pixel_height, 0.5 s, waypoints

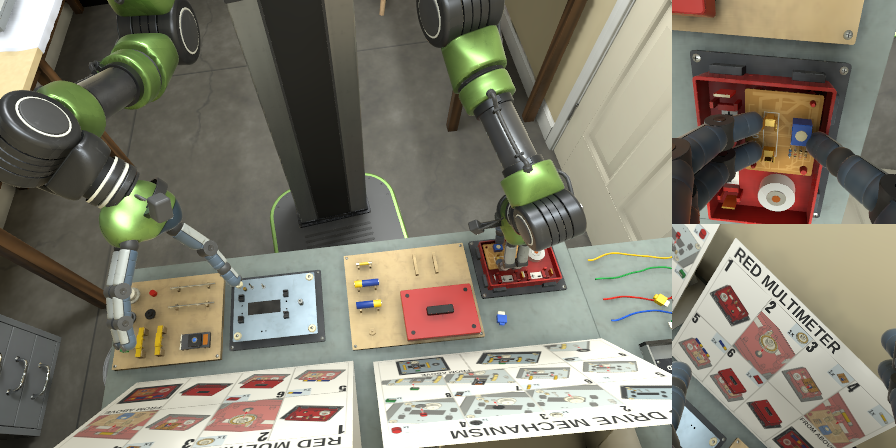R -233 488 165, 30 61 -74, -60 -48 -64, 126, tips 0 -75 146, 12 74 147, -12 74 147. L 253 807 361, 2 100 -6, -6 6 100, 30, tips 0 24 145, 12 -23 147, -12 -22 147. Base. Camera 845, -8 88 47, 100 10 0

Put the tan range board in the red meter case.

R181302357500500500500i500500500m500500500 L503249039500500500509t500505500i500496500m500496500 B500500500
